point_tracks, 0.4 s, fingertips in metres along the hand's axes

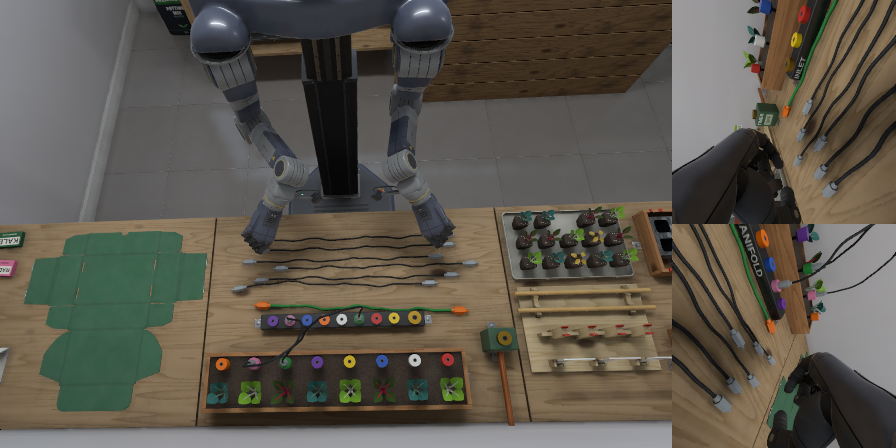R -224 34 1125, -59 25 77, -5 94 -34, 13, tips 17 27 107, 18 66 108, 7 43 74, -10 40 66, -21 39 60. L 289 16 1112, 66 22 72, -8 -93 36, 13, tips 17 -27 106, 17 -67 108, 6 -44 74, -10 -40 66, -21 -39 60. Base. Camera 1143, -5 -37 -93
0: (274.0, 224.7, 1.033)
1: (253.9, 229.8, 1.131)
2: (252.5, 241.1, 1.120)
3 thumb: (0.017, 0.027, 0.107)
4 index: (0.018, 0.066, 0.108)
5 middle: (0.007, 0.043, 0.074)
6 ring: (-0.010, 0.040, 0.066)
7 little: (-0.021, 0.039, 0.060)
10: (419.0, 219.0, 1.025)
11: (440.7, 223.3, 1.118)
12: (442.8, 234.8, 1.106)
13 thumb: (0.017, -0.027, 0.106)
14 index: (0.017, -0.067, 0.108)
15 middle: (0.006, -0.044, 0.074)
16 ring: (-0.010, -0.040, 0.066)
17 little: (-0.021, -0.039, 0.060)
base: (0.000, 0.000, 0.000)

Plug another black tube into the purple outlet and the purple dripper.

0: (281.0, 220.7, 1.061)
1: (255.4, 224.9, 1.148)
2: (254.9, 236.2, 1.139)
5 middle: (0.007, 0.043, 0.075)
7 little: (-0.022, 0.039, 0.059)
10: (425.0, 215.6, 1.046)
11: (452.2, 217.8, 1.125)
12: (453.6, 229.6, 1.115)
14 index: (0.017, -0.068, 0.108)
15 middle: (0.006, -0.044, 0.075)
